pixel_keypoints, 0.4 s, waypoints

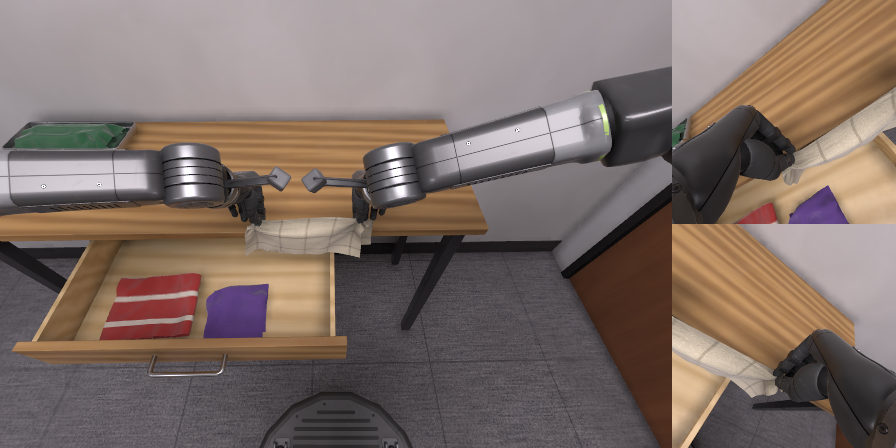R 46 -16 591, -5 64 77, -2 -77 63, 0, tips 13 43 124, 21 52 126, 3 48 125, -13 47 122, -28 48 109. L -153 -13 588, 6 64 77, 2 77 -64, 0, tips 15 -40 124, 22 -51 126, 4 -43 122, -12 -47 122, -28 -49 109. Base. Head 0 50. Camera 1375, 0 -61 -79

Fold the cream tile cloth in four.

R530417512523492509522482509t506529485i499480491m501493496r500500500l500501500 L404418511421494509422484509t504469485i497520490m500502499r500499500l500500500 B500500500
